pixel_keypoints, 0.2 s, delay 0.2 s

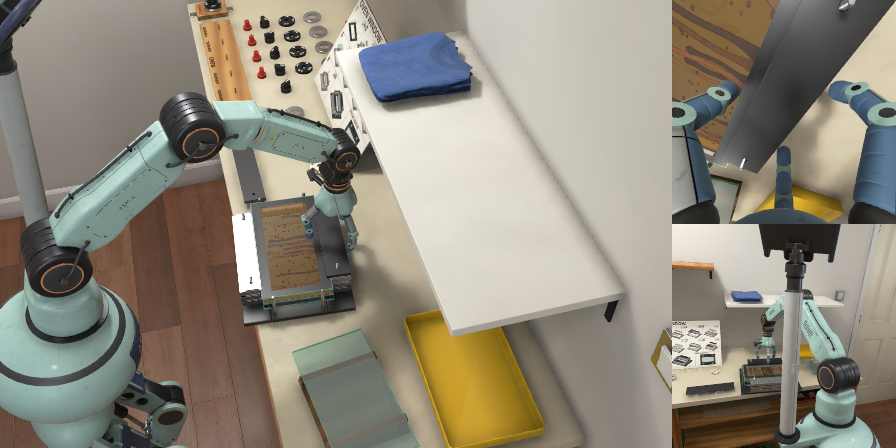R -4 17 1903, -4 69 73, 99 -8 14, 98, tips 0 -57 147, 49 29 147, -49 28 147. Base. Camera 1491, -3 -68 -73

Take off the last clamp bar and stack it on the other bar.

R499459504471517503524510504t500500500i500500500m500500500
